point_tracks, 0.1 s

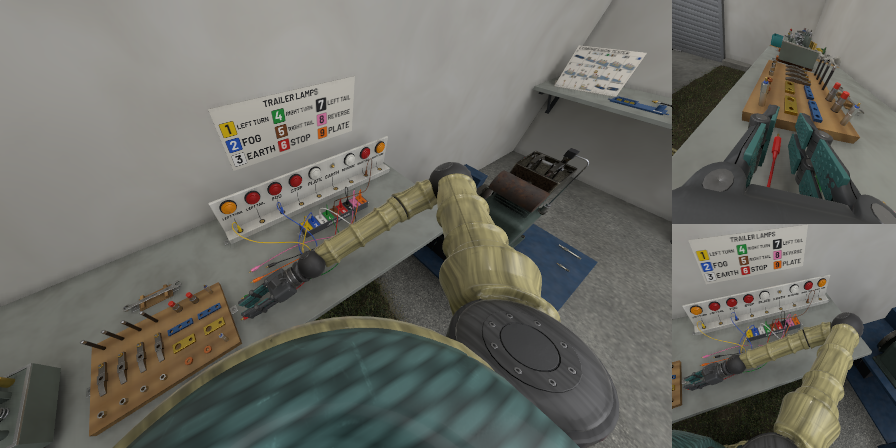R -266 257 690, -82 57 -5, -49 -66 57, 26. Base. Head -26 49. Camera 746, 0 -66 -75
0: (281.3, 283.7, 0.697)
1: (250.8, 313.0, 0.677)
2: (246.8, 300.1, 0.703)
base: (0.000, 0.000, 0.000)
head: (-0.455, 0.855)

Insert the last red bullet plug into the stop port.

0: (281.1, 286.3, 0.709)
1: (251.0, 314.2, 0.691)
2: (247.7, 304.0, 0.712)
head: (-0.452, 0.855)
